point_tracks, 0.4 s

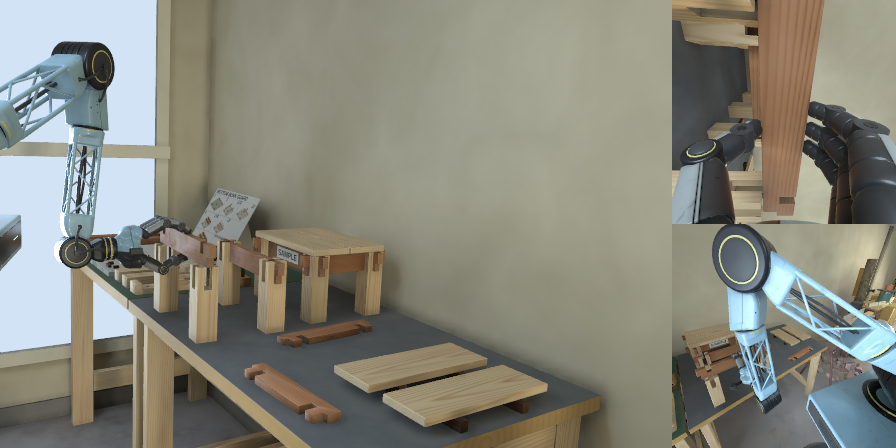R -430 53 1767, 84 -6 54, 3 -99 -16, 54, tips 0 -40 175, 30 37 178, 0 37 178, -30 37 178. Base. Camera 565, 5 -99 -15
0: (135.1, 245.6, 1.702)
1: (179.1, 255.2, 1.773)
2: (178.9, 228.9, 1.761)
3: (0.000, -0.040, 0.175)
4: (0.030, 0.037, 0.178)
5: (0.000, 0.037, 0.178)
6: (-0.030, 0.037, 0.178)
base: (0.000, 0.000, 0.000)

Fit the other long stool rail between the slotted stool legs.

0: (135.2, 248.4, 1.704)
1: (179.1, 255.3, 1.773)
2: (178.9, 234.2, 1.764)
3: (0.000, -0.013, 0.167)
4: (0.030, 0.022, 0.175)
5: (0.000, 0.022, 0.175)
6: (-0.030, 0.022, 0.175)
